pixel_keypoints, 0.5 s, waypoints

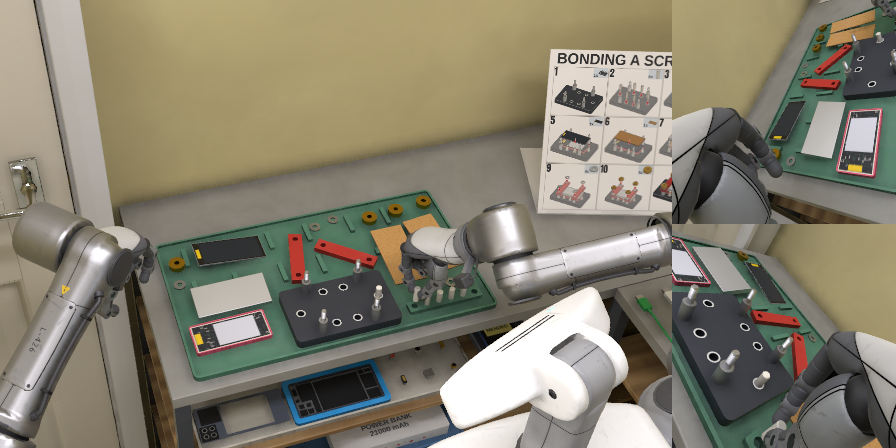R 133 105 1549, -9 69 71, -76 -52 40, 0, tips 17 40 134, 17 60 135, 7 47 74, -11 43 65. L -300 103 1386, -5 72 69, -43 61 -66, 36, tips 13 -14 127, 16 -87 128, 7 -47 80, -11 -44 71. Base. Camera 2049, 5 -72 -69

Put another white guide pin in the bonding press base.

R543494468538578470530566472t501514495i502487495m500500494r500502495 L286517500t500500500i500500500m500500500r500500500 B500500500
